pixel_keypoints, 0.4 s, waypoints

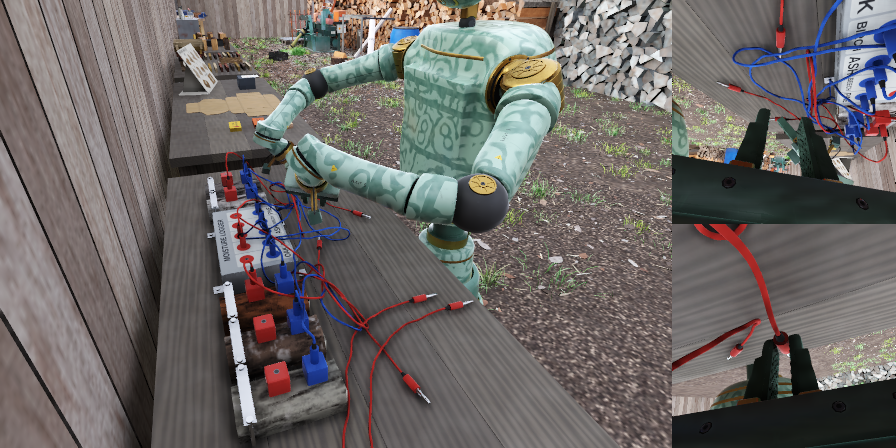R -62 -125 1199, 62 61 49, -17 -51 84, 12. L -49 -57 893, -3 28 96, -99 -17 2, 28. Base. Camera 578, 0 -86 -51

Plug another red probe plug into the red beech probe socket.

R445327448459387459458383451 L476432500 B500500500
